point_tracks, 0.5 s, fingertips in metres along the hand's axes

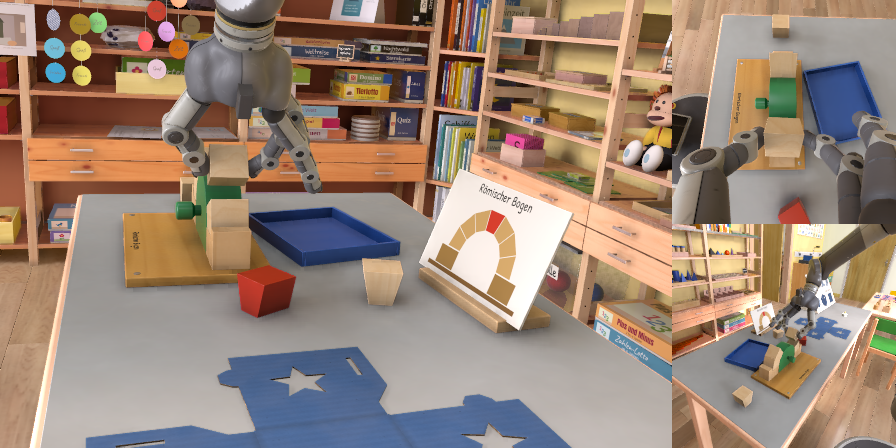R -127 -75 842, -19 66 73, 97 0 26, 38, tips 0 -33 175, 30 95 176, 0 29 178, -30 100 175. Base. Camera 1041, 7 -96 -28
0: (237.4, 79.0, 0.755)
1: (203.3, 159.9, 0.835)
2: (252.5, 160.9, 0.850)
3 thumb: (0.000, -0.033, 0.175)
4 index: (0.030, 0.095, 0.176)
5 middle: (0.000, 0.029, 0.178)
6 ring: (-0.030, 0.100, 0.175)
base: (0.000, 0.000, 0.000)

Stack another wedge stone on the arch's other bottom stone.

0: (239.1, 88.5, 0.759)
1: (209.3, 166.1, 0.842)
2: (245.8, 166.5, 0.854)
3 thumb: (0.000, -0.011, 0.168)
4 index: (0.030, 0.094, 0.176)
5 middle: (0.000, -0.004, 0.164)
6 ring: (-0.030, 0.099, 0.175)
